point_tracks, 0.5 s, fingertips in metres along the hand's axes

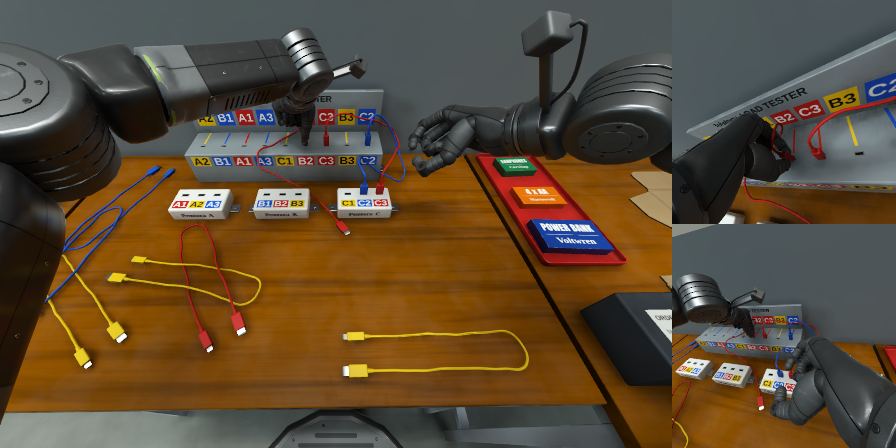R 116 -104 395, -70 43 57, 5 -76 64, 15, tips 17 26 106, 17 68 107, 6 43 74, -10 40 66, -21 39 60. L -73 -206 586, 1 57 82, 40 75 -52, 0, tips 9 -39 124, 17 -55 126, 7 -45 62, -10 -43 56, -22 -42 51. Base. Head 0 36. Camera 424, 0 -65 -76
0: (487.6, 104.5, 0.327)
1: (409.7, 164.0, 0.383)
2: (406.7, 150.9, 0.406)
3 thumb: (0.017, 0.026, 0.106)
4 index: (0.017, 0.068, 0.107)
5 middle: (0.006, 0.043, 0.074)
6 ring: (-0.010, 0.040, 0.066)
7 little: (-0.021, 0.039, 0.060)
10: (296.8, 83.0, 0.487)
11: (305.3, 137.9, 0.580)
12: (302.4, 133.1, 0.591)
13 thumb: (0.009, -0.039, 0.124)
14 index: (0.017, -0.055, 0.126)
15 middle: (0.007, -0.045, 0.062)
16 ring: (-0.010, -0.043, 0.056)
17 little: (-0.022, -0.042, 0.051)
base: (0.000, 0.000, 0.000)
head: (0.000, 0.627)

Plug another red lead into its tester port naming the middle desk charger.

0: (487.1, 104.4, 0.327)
1: (409.4, 163.9, 0.384)
2: (406.4, 150.8, 0.406)
3 thumb: (0.017, 0.025, 0.106)
5 middle: (0.006, 0.043, 0.075)
7 little: (-0.021, 0.039, 0.059)
10: (297.6, 87.2, 0.495)
11: (305.6, 141.0, 0.588)
12: (302.8, 136.2, 0.598)
13 thumb: (0.017, -0.061, 0.115)
14 index: (0.020, -0.034, 0.116)
head: (-0.003, 0.627)
